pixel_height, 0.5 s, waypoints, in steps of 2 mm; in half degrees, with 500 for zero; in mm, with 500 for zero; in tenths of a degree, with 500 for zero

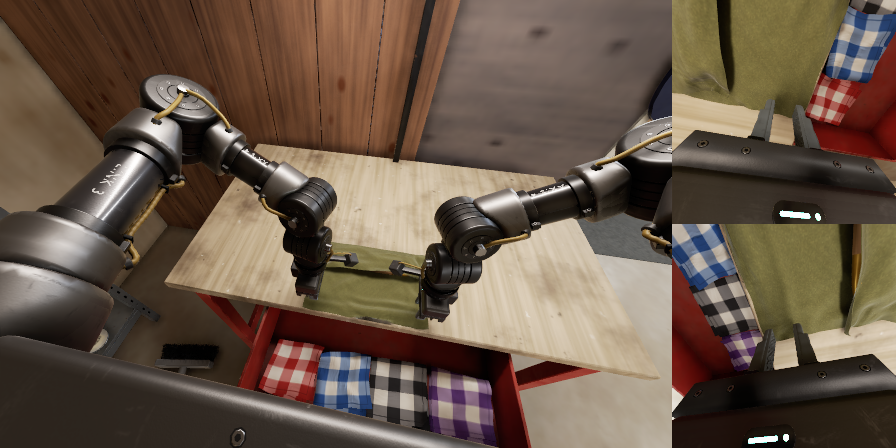R 202 596 233, 0 100 0, 19 0 98, 26. L -52 596 282, 0 100 0, -18 0 -98, 27. Base. Camera 1457, 0 77 64, 100 0 0

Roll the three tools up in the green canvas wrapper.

R419316417500500500500 L313297417500500500500 B500500500
